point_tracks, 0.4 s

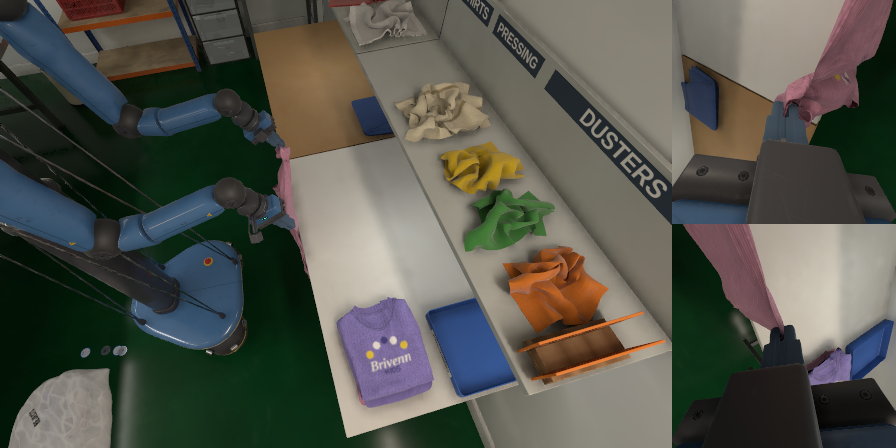R -137 -1 953, 54 33 78, 82 -44 -38, 3. L -191 -273 1098, 53 33 78, -80 51 33, 4. Base. Camera 1002, -3 -51 -86
0: (259.5, 207.9, 0.860)
1: (285.8, 224.5, 0.957)
2: (291.6, 221.1, 0.949)
10: (253.2, 122.6, 1.005)
11: (276.4, 144.9, 1.102)
12: (281.5, 140.8, 1.094)
base: (0.000, 0.000, 0.000)

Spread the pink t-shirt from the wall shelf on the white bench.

0: (270.7, 215.3, 0.871)
1: (297.2, 230.1, 0.966)
2: (302.2, 227.2, 0.958)
10: (265.0, 130.7, 1.021)
11: (288.5, 151.0, 1.116)
12: (292.7, 147.4, 1.109)
